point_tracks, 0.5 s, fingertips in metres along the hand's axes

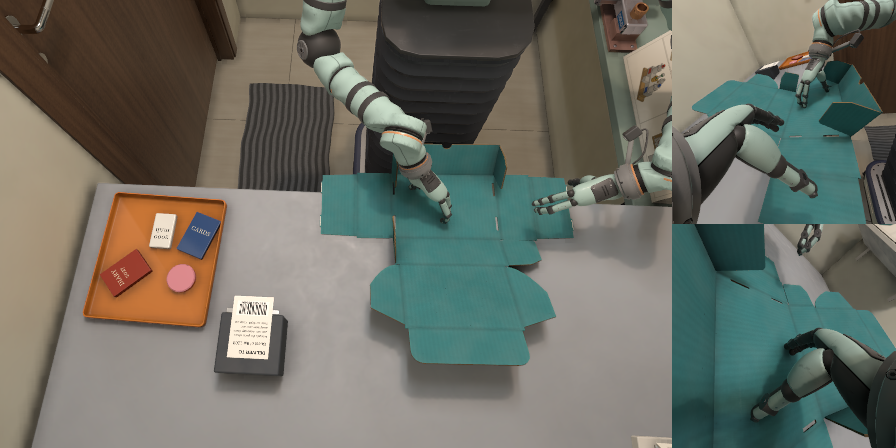R 205 -49 986, 1 34 94, 69 68 -26, 81, tips 13 -11 103, 18 89 104, 3 90 105. L 443 -61 902, -31 0 95, 83 -48 27, 81, tips 13 11 103, 18 -89 104, 3 -89 106. Base. Camera 1779, -1 -33 -94
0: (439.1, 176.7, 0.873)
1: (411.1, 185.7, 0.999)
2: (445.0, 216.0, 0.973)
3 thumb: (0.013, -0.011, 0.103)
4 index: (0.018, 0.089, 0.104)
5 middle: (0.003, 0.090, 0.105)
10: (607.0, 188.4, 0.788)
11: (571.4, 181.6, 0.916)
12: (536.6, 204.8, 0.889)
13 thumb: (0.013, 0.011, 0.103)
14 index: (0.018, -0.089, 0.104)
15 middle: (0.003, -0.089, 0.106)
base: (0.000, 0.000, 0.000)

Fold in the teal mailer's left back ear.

0: (438.2, 180.4, 0.883)
1: (410.1, 187.4, 1.007)
2: (440.6, 215.7, 0.989)
3 thumb: (0.013, -0.010, 0.103)
5 middle: (0.005, 0.070, 0.108)
10: (631.9, 206.3, 0.803)
11: (575.8, 185.5, 0.918)
12: (557.5, 225.4, 0.890)
14 index: (0.018, -0.088, 0.105)
15 middle: (0.003, -0.090, 0.105)
